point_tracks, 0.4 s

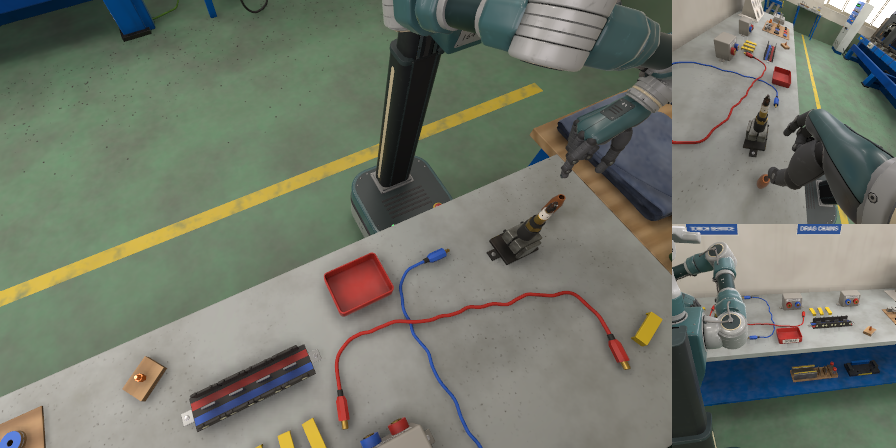R 498 -109 710, 6 70 71, -99 15 -5, 36, tips 15 14 125, 15 87 125, 6 44 74, -10 40 66, -22 39 59. Base. Camera 1608, -3 -46 -89
0: (614.0, 113.3, 0.625)
1: (597.5, 166.5, 0.712)
2: (570.8, 170.4, 0.709)
3: (0.015, 0.014, 0.125)
4: (0.015, 0.087, 0.125)
5: (0.006, 0.044, 0.074)
6: (-0.010, 0.040, 0.066)
7: (-0.022, 0.039, 0.059)
base: (0.000, 0.000, 0.000)

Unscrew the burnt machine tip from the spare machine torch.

0: (619.6, 105.6, 0.598)
1: (595.0, 174.7, 0.653)
2: (570.7, 168.6, 0.660)
3: (0.015, 0.022, 0.125)
4: (0.015, 0.073, 0.125)
7: (-0.022, 0.040, 0.059)
